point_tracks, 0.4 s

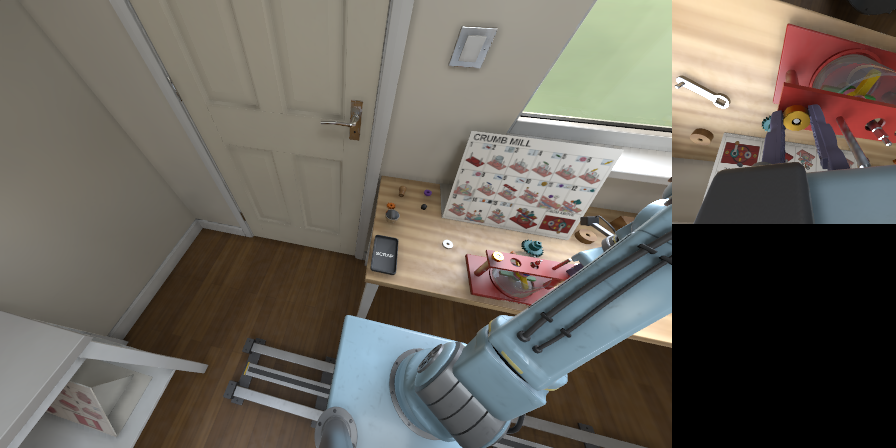R 636 116 576, 0 59 80, -98 18 -13, 25. Base. Camera 660, 0 -60 -80
0: (632.0, 243.8, 0.479)
1: (589.6, 266.3, 0.579)
2: (575.1, 269.8, 0.573)
base: (0.000, 0.000, 0.000)

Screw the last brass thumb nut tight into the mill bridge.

0: (634.6, 248.3, 0.473)
1: (588.8, 274.2, 0.566)
2: (579.2, 269.5, 0.573)
